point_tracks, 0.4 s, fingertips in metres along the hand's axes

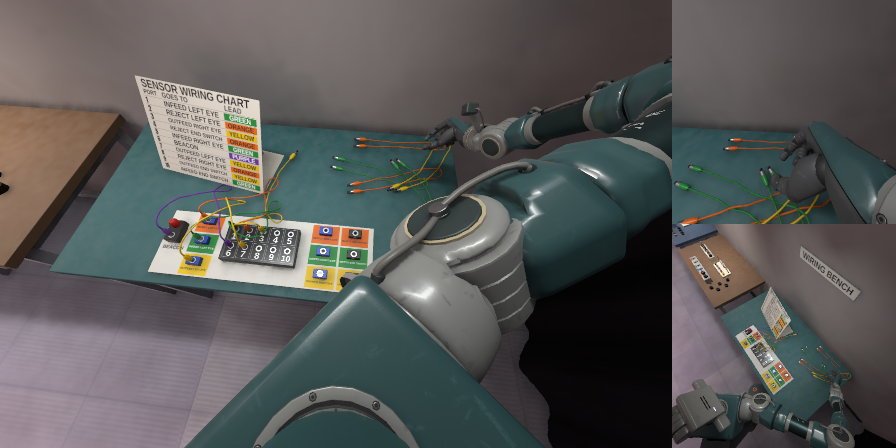R 284 -254 702, -59 18 79, 30 -86 41, 11, tips 15 29 124, 15 65 125, 6 44 74, -10 41 66, -22 39 59. Base. Head -44 64. Camera 689, 0 -44 -90
0: (467.0, 120.4, 0.607)
1: (425.8, 144.6, 0.696)
2: (427.2, 137.6, 0.708)
3 thumb: (0.015, 0.029, 0.124)
4 index: (0.015, 0.065, 0.125)
5 middle: (0.006, 0.044, 0.074)
6 ring: (-0.010, 0.041, 0.066)
7 little: (-0.022, 0.039, 0.059)
base: (0.000, 0.000, 0.000)
head: (-0.770, 1.115)

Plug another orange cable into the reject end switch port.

0: (464.0, 125.4, 0.621)
1: (424.0, 148.4, 0.710)
2: (425.3, 141.5, 0.722)
4 index: (0.016, 0.064, 0.125)
5 middle: (0.006, 0.043, 0.074)
6 ring: (-0.010, 0.041, 0.065)
7 little: (-0.022, 0.039, 0.060)
head: (-0.769, 1.114)
